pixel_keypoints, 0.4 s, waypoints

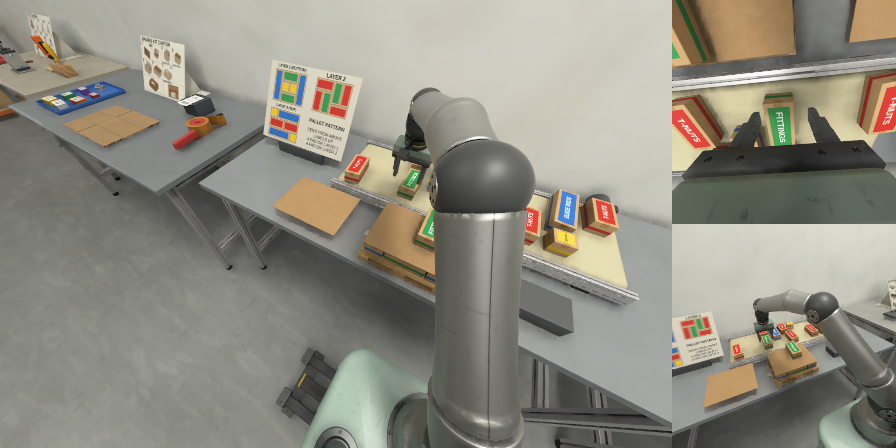R 227 -153 712, 6 55 83, -85 -40 33, 68. Base. Camera 550, 0 -63 -78

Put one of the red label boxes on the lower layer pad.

R627379535626429536599415536 B500500500
